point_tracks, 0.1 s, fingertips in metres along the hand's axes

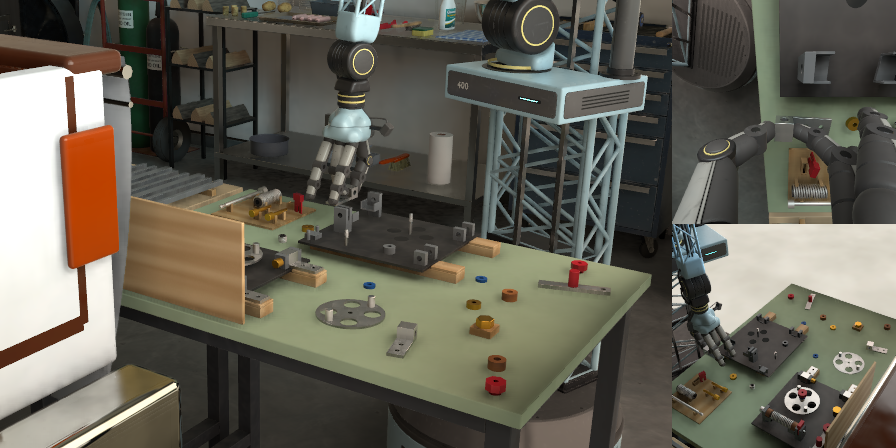R 30 -86 2161, -2 95 31, -58 24 -78, 18, tips 0 -22 175, 30 103 173, 0 19 177, -30 103 173. Base. Camera 674, 2 -95 -32
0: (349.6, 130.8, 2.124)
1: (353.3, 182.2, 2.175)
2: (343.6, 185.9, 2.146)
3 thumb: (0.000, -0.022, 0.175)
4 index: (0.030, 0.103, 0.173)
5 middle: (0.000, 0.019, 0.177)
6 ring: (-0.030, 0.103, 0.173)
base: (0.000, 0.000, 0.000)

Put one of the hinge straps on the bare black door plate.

0: (356.1, 119.0, 2.104)
1: (357.9, 171.9, 2.150)
2: (353.3, 174.3, 2.130)
3 thumb: (0.000, -0.004, 0.168)
5 middle: (0.000, -0.008, 0.165)
